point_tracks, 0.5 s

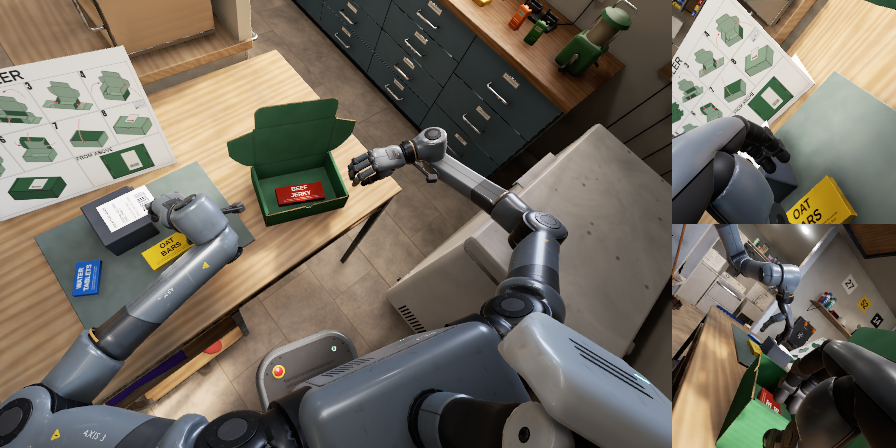R 68 -121 906, -67 45 59, -68 -5 -73, 26, tips 17 25 123, 25 68 124, 6 68 125, -14 68 121. L -362 3 743, -34 51 79, 65 73 -20, 69, tips 17 -4 124, 27 -90 124, 6 -90 124, -16 -90 121. Base. Camera 1645, 20 -40 -89
0: (392.0, 155.8, 0.834)
1: (364.1, 181.3, 0.922)
2: (354.0, 178.9, 0.889)
3: (0.017, 0.025, 0.123)
4: (0.025, 0.068, 0.124)
5: (0.006, 0.068, 0.125)
6: (-0.014, 0.068, 0.121)
10: (176.1, 194.4, 0.649)
11: (189.7, 238.8, 0.735)
12: (168.3, 210.6, 0.752)
13: (0.017, -0.004, 0.124)
14: (0.027, -0.090, 0.124)
15: (0.006, -0.090, 0.124)
16: (-0.016, -0.090, 0.121)
base: (0.000, 0.000, 0.000)

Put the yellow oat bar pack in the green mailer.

0: (392.0, 155.8, 0.835)
1: (364.1, 181.3, 0.923)
2: (353.9, 178.9, 0.889)
6: (-0.015, 0.069, 0.121)
10: (174.5, 210.5, 0.698)
11: (192.7, 247.4, 0.791)
12: (172.5, 221.1, 0.808)
16: (-0.016, -0.091, 0.121)
